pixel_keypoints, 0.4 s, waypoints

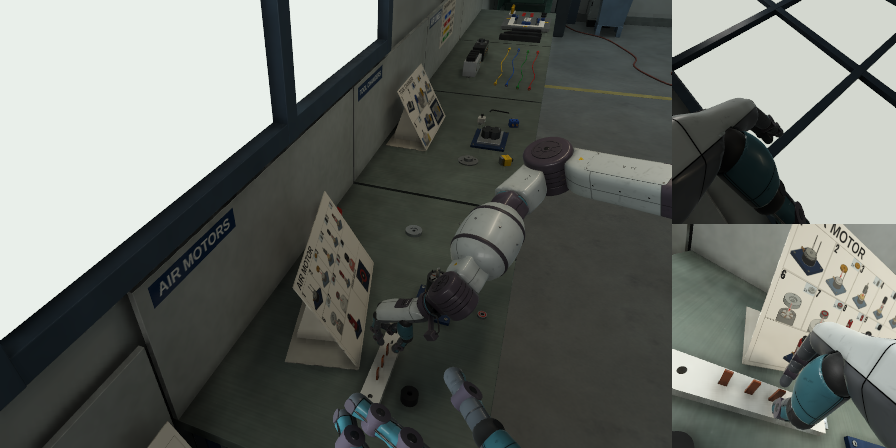R 133 300 1216, -6 79 60, -84 -37 40, 8, tips 21 38 153, 23 79 155, 9 54 93. L 74 167 460, -51 -62 60, 76 0 65, 119, tips 21 13 152, 30 -130 154, 6 -130 154. Base. Camera 1003, -2 -82 -58

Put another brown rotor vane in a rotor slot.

R558627499557681497545672500t500500500i499500500m500500500 L665900499 B500500500
